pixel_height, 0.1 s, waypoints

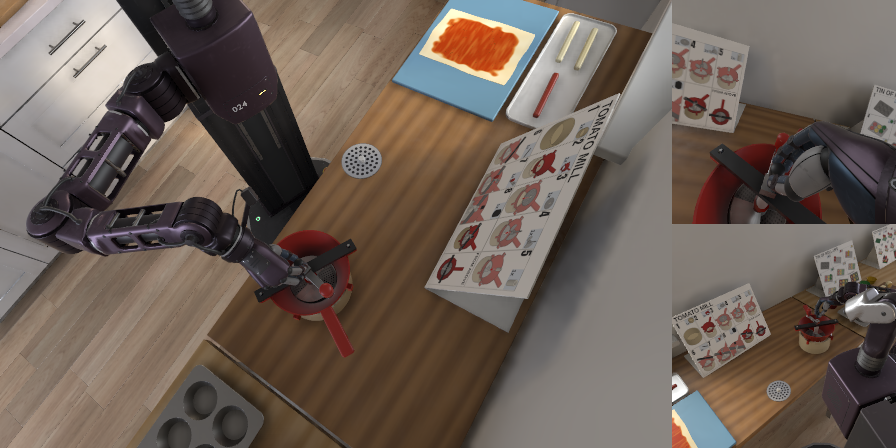R -174 687 204, 31 92 24, 60 1 -80, 12, tips 14 26 105, 21 50 106, 5 51 105, -9 36 47, -18 35 43. Base. Camera 883, -13 92 38, 99 14 0

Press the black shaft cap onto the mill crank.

R296263197500500500488t502513496i498492497m500493497r500500500l501499501 B501499499
